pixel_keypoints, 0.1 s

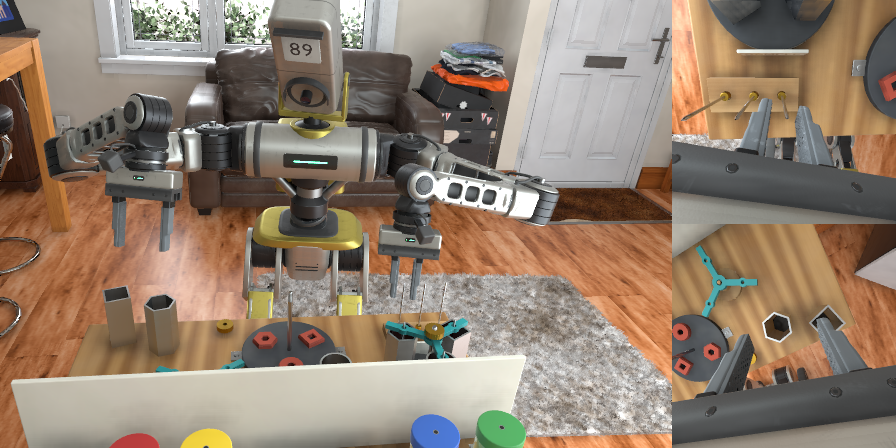R -322 29 904, -9 99 13, -99 -10 7, 66. L 127 127 1026, -8 97 22, -99 -9 5, 26. Base. Camera 675, 6 -89 -45

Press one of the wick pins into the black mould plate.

R310417500 L573507500
